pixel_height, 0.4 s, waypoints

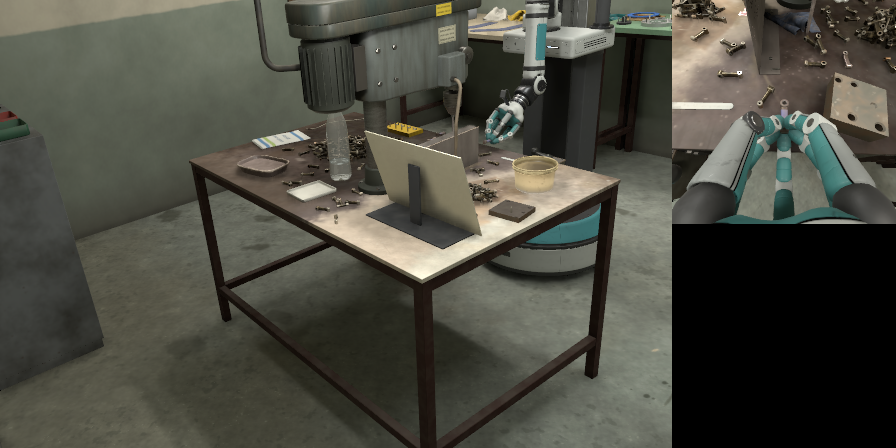R 477 690 2064, -67 56 -49, -2 64 77, 7, tips 0 -11 146, 11 -3 147, 7 10 146, -7 9 146, -11 -3 146. Base. Camera 728, -4 42 91, 100 9 0

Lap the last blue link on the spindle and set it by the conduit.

R500141020499501503493t500507496i489507493m489487490r509489492l513505492 B500500500
